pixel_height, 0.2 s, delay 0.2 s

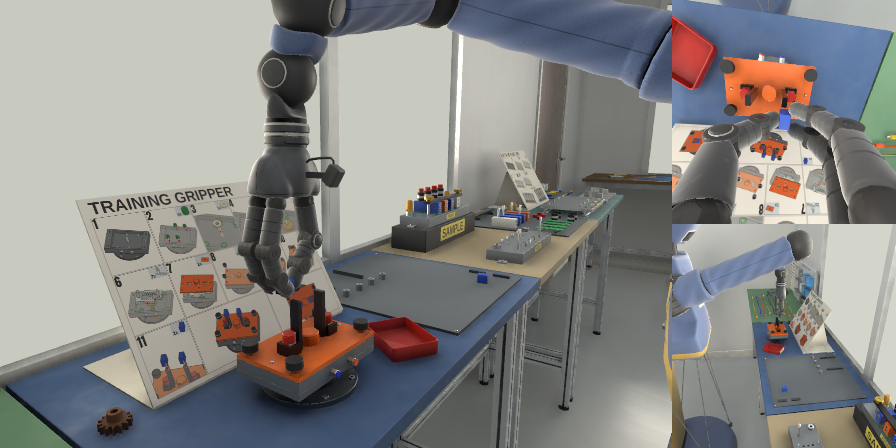R -70 188 601, -3 100 -5, -57 -6 -82, 9, tips 0 -16 177, 15 16 178, -15 16 178. Base. Camera 342, 0 19 98, 100 1 0

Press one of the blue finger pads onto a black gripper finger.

R295280152501502500491t500508497i500495498m500494498 B500500500
